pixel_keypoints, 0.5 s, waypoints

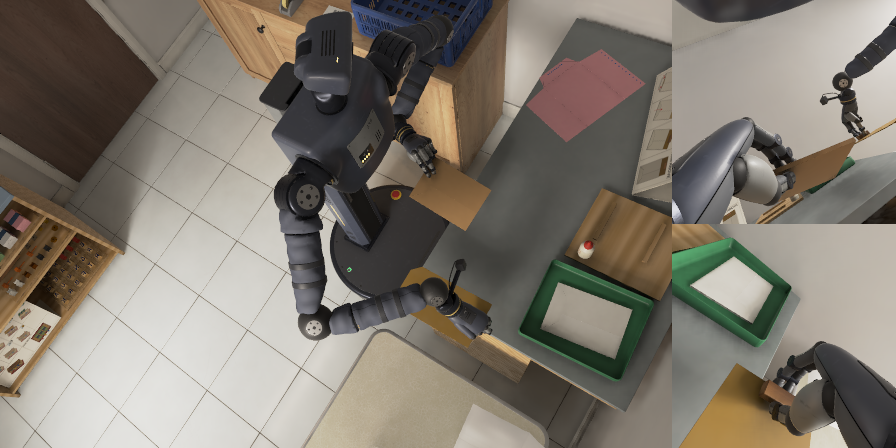R 389 273 1519, 26 35 90, 80 44 -40, 15, tips 15 30 124, 24 60 125, 7 60 125, -10 43 56, -22 42 51. L 289 -159 1691, 56 83 -3, 2 1 100, 1, tips 14 -39 123, 24 -55 125, 6 -56 125, -10 -43 56, -22 -41 51. Base. Camera 2454, -25 -35 -90

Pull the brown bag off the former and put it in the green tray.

R621659495620668493626673497t502518494i498491497m499492497r500500500l501499500 L570374500592422497593421502t502487495i498510496m499508496r500500500l500500500 B500500500
